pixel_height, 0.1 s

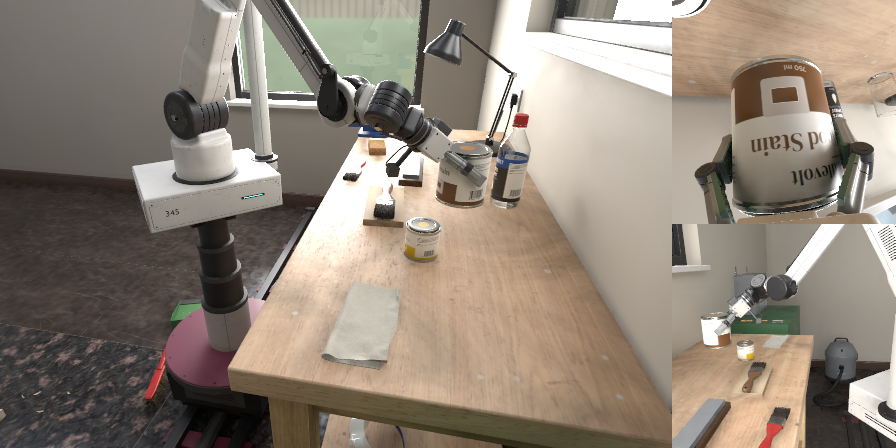R 286 320 858, 75 62 24, -31 0 95, 106. Base. Camera 479, 0 46 89, 100 0 0

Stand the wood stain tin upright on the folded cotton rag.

R453179161500500500490 B500500500
